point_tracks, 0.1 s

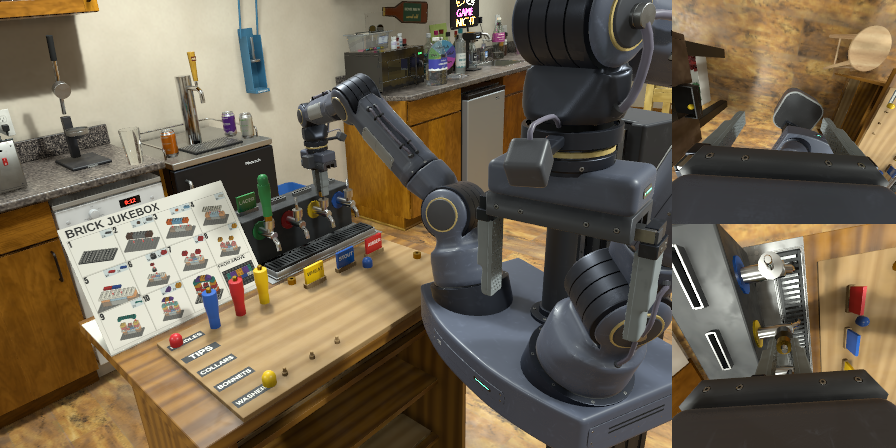R -41 -98 1573, 11 93 34, 62 21 -76, 20. L 187 63 454, 9 92 38, -72 -21 66, 110. Base. Camera 674, -8 -92 -38
0: (316.0, 149.6, 1.531)
1: (317.0, 188.6, 1.588)
2: (325.0, 190.8, 1.557)
10: (567.2, 161.2, 0.408)
11: (486.2, 277.2, 0.497)
12: (640.5, 323.3, 0.411)
base: (0.000, 0.000, 0.000)

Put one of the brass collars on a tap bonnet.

0: (316.8, 151.1, 1.530)
1: (317.9, 189.9, 1.586)
2: (324.5, 192.0, 1.562)
10: (567.0, 161.0, 0.408)
11: (486.0, 276.9, 0.497)
12: (640.2, 323.1, 0.411)
base: (0.000, 0.000, 0.001)
